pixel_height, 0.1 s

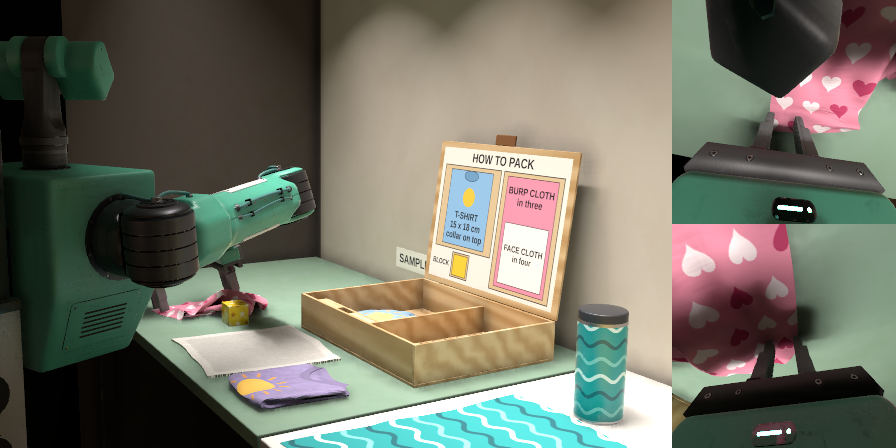R -240 477 1964, 23 96 12, -49 1 87, 28. L -393 477 1871, 21 97 14, 56 0 -83, 28. Base. Camera 493, 0 15 99, 100 0 0

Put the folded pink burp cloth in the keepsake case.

R233294014500500500500 L159304013500500500500 B500500500
